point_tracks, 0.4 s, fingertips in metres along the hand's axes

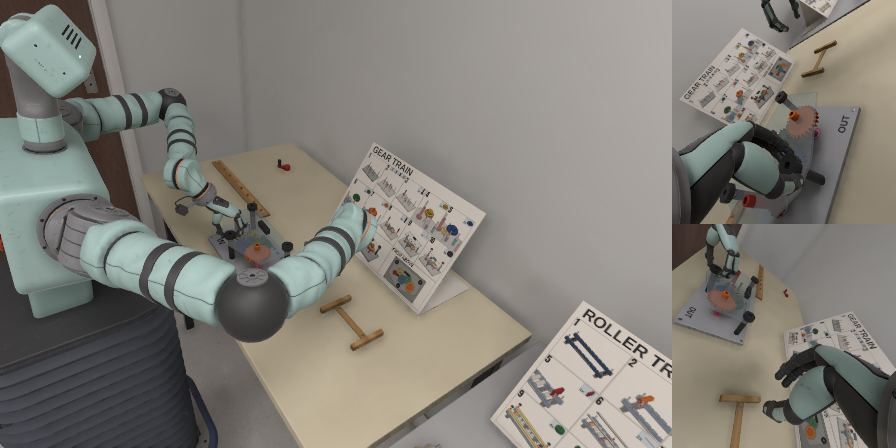R 5 91 965, -7 81 58, 1 -58 81, 28, tips 13 19 104, 20 59 105, 5 59 105. L -282 27 1141, -7 81 59, -99 3 -15, 23, tips 14 -22 104, 20 -57 105, 6 -58 104. Base. Camera 807, 7 -81 -59
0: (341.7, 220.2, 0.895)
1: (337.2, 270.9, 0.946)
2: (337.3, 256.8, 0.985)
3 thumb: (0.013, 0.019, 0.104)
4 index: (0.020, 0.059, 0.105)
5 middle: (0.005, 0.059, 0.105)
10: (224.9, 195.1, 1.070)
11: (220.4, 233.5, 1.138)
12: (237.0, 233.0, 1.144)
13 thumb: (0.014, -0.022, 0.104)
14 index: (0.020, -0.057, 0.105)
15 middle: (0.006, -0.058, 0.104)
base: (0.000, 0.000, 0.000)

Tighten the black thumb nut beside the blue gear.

0: (341.7, 220.2, 0.896)
1: (337.3, 271.0, 0.946)
2: (337.3, 256.8, 0.985)
3 thumb: (0.012, 0.019, 0.104)
10: (224.9, 195.6, 1.071)
11: (224.9, 231.5, 1.148)
12: (231.7, 235.7, 1.136)
13 thumb: (0.015, -0.051, 0.093)
14 index: (0.018, -0.040, 0.101)
15 middle: (0.005, -0.046, 0.100)
